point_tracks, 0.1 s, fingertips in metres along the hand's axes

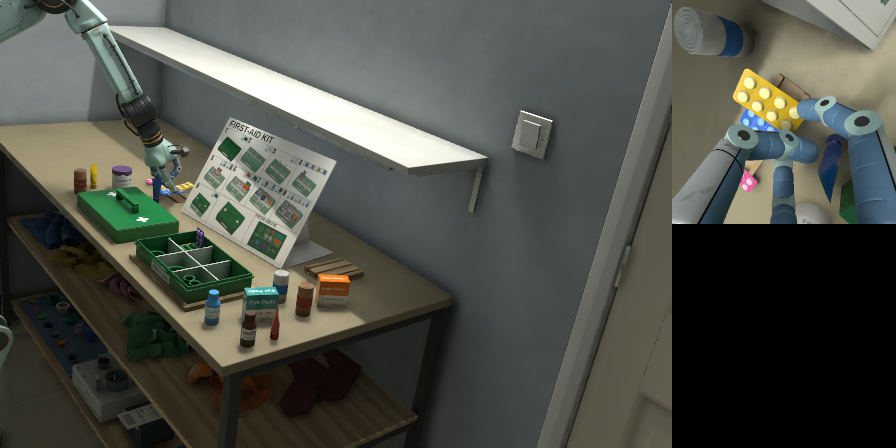R -469 -115 2046, 24 75 61, -75 54 -38, 28, tips 0 22 120, 19 11 147, -19 10 147. Base. Camera 779, 14 -92 -38
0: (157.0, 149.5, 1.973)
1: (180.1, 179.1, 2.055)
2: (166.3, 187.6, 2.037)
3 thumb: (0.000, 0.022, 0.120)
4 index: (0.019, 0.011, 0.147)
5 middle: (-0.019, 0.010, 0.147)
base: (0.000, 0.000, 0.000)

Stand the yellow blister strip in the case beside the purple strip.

0: (157.8, 133.4, 1.955)
1: (178.7, 165.1, 2.035)
2: (169.4, 170.9, 2.023)
4 index: (0.012, 0.010, 0.145)
5 middle: (-0.013, 0.010, 0.145)
